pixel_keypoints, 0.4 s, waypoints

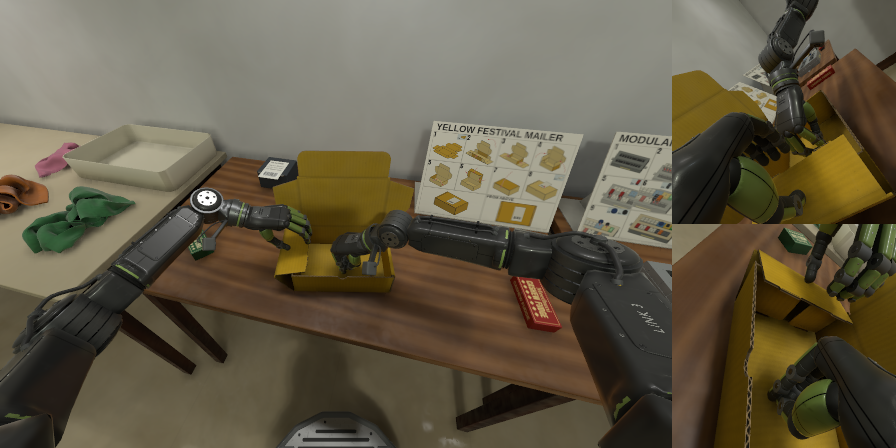R 23 123 683, -2 70 72, -90 -32 29, 0, tips 13 45 118, 23 45 124, 3 47 124, -12 51 122, -28 53 109. L -104 48 637, 48 59 65, -88 35 33, 45, tips 16 -18 123, 21 -79 125, 4 -78 125, -13 -78 121, -28 -81 109. Base. Head 0 45. Camera 585, 0 -71 -71

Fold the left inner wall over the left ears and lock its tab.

R509527508512571505505567505t497495502i504508503m498507505r500500500 L441510499453541531478535533t498506502i500501500m500500500r500500500l500500500 B500500499
